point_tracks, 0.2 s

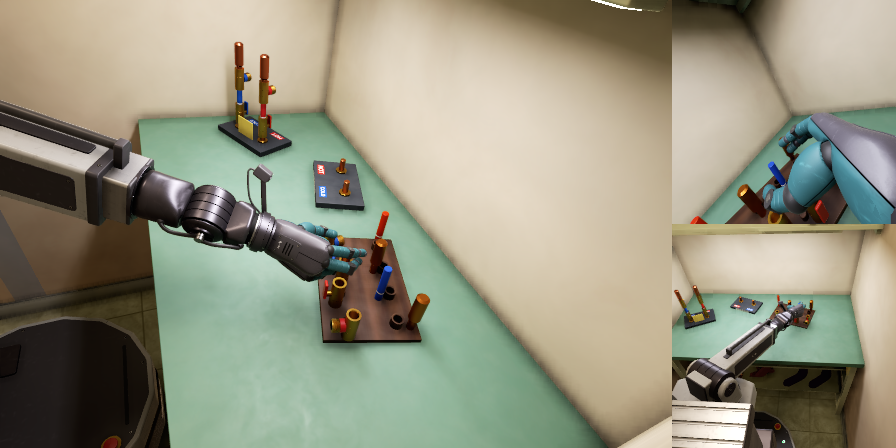R 15 38 655, 65 4 76, 63 53 -57, 57, tips 15 12 122, 24 83 123, 6 84 123, -9 32 78, -18 32 71. Base. Camera 605, 15 -76 -64
0: (293.1, 245.1, 0.563)
1: (329.7, 232.8, 0.676)
2: (358.0, 257.2, 0.633)
3: (0.015, 0.012, 0.122)
4: (0.024, 0.083, 0.123)
5: (0.006, 0.084, 0.123)
6: (-0.009, 0.032, 0.078)
7: (-0.018, 0.032, 0.071)
base: (0.000, 0.000, 0.000)

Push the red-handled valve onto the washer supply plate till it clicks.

0: (292.3, 242.8, 0.574)
1: (323.5, 236.2, 0.692)
2: (350.1, 262.4, 0.652)
5: (0.006, 0.083, 0.123)
6: (-0.009, 0.031, 0.077)
7: (-0.018, 0.033, 0.071)
